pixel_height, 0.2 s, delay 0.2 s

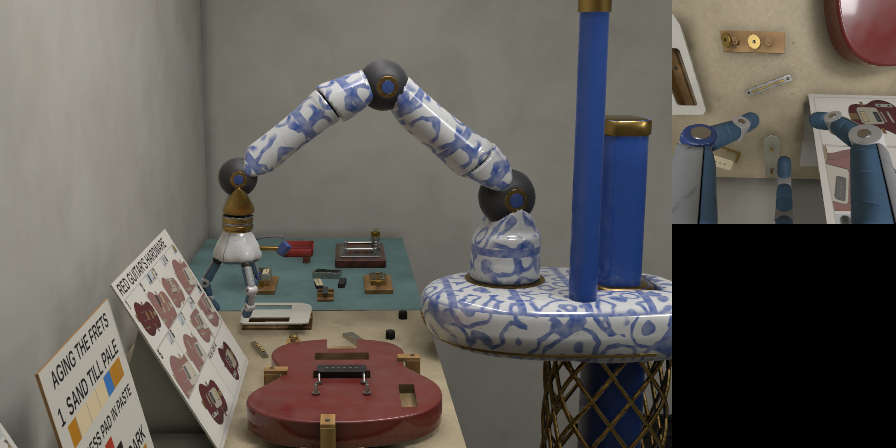R -196 496 1783, -3 100 1, -49 -1 -87, 65, tips 0 -40 146, 35 20 146, -35 21 146. Base. Camera 600, 0 19 98, 100 1 0

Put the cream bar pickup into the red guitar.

R208294104505399501501t500500500i500500500m500500500 B500500500
